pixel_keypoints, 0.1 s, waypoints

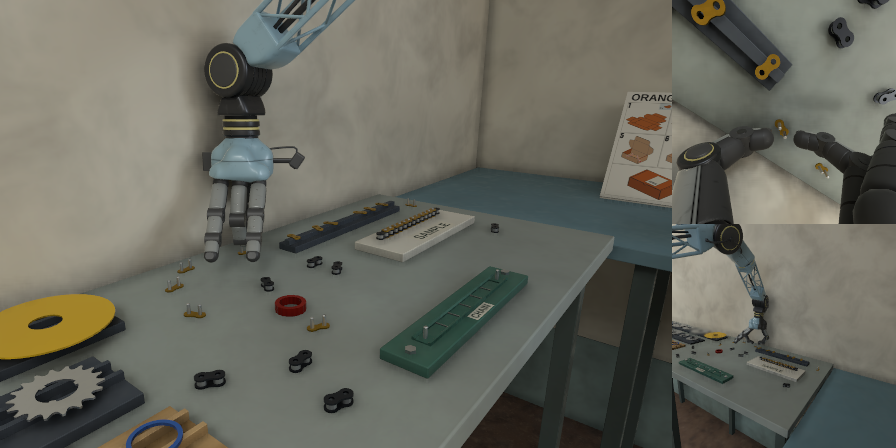R -155 29 837, 0 98 22, 2 22 -98, 23, tips 0 -25 158, 30 125 157, 0 22 160, -30 125 157. Camera 1159, 0 -95 -30

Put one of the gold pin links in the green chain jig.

R407422501412521504408532498t500500500i500501500m500500500r500501500
